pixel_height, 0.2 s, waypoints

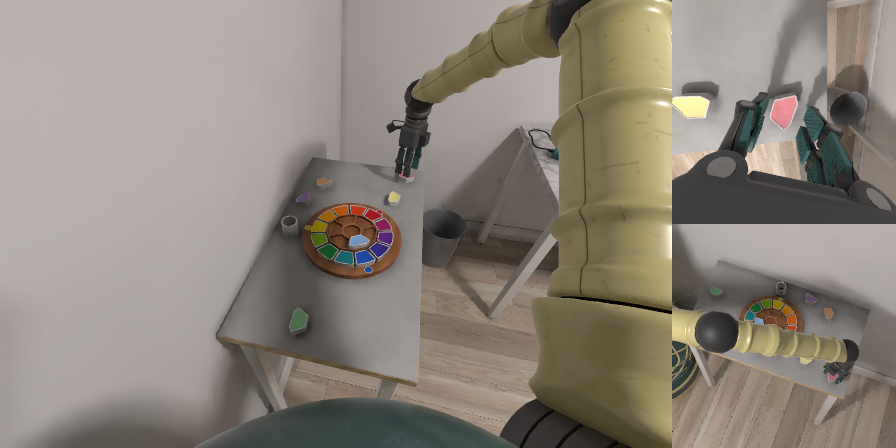R 236 554 840, 0 100 0, 62 0 79, 47. Base. Camera 609, 0 70 71, 100 0 0

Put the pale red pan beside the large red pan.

R405170036500500500500 B500500500
